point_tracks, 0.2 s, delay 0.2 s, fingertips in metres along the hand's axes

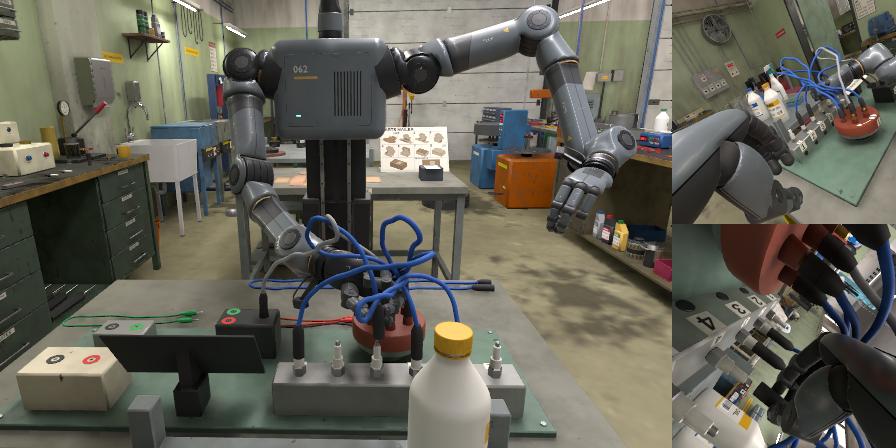R 61 132 654, 13 35 -93, 99 2 15, 9, tips 18 33 123, 25 60 125, 6 57 124, -14 43 56. L 431 1 869, -38 92 12, 51 10 85, 24, tips 17 -26 123, 25 -67 125, 6 -67 125, -13 -40 67. Base. Camera 473, -1 -96 -28
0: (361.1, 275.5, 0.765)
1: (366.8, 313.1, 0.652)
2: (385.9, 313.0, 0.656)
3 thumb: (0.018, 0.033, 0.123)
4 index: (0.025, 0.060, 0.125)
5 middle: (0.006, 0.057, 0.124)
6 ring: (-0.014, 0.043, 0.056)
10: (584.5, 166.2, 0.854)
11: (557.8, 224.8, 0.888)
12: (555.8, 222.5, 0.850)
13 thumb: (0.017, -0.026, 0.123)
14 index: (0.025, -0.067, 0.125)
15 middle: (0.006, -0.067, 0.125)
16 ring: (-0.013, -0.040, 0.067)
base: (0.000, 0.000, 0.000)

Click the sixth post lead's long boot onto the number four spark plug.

0: (360.9, 281.2, 0.767)
1: (368.2, 321.4, 0.655)
2: (381.5, 321.8, 0.658)
3 thumb: (0.021, 0.067, 0.107)
4 index: (0.023, 0.041, 0.117)
5 middle: (0.006, 0.041, 0.115)
6 ring: (-0.013, 0.043, 0.056)
10: (584.7, 166.4, 0.854)
11: (557.9, 225.0, 0.887)
12: (556.0, 222.7, 0.849)
14 index: (0.025, -0.067, 0.124)
15 middle: (0.006, -0.067, 0.124)
